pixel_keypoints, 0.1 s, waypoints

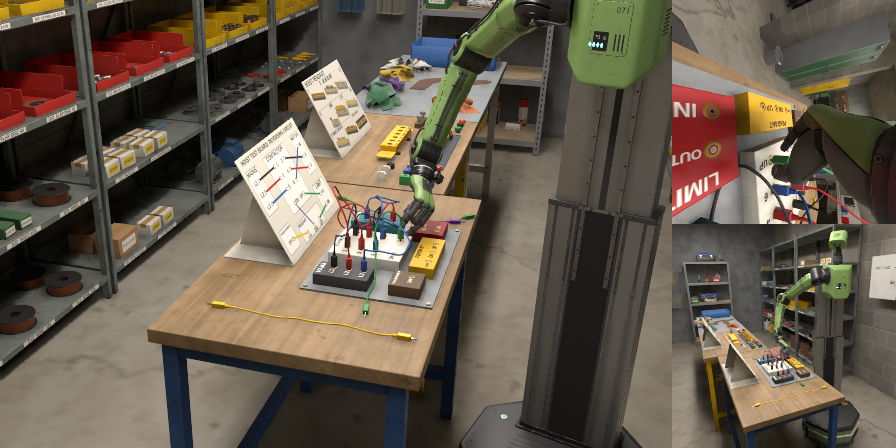R 183 12 2021, -57 82 9, 37 35 -86, 13, tips 15 27 124, 15 67 126, 6 43 74, -10 40 66. Base. Camera 1676, 1 -92 -40

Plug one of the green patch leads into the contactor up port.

R595449500565502502572509498t500500500i500500500m500500500r499500499 B500500500
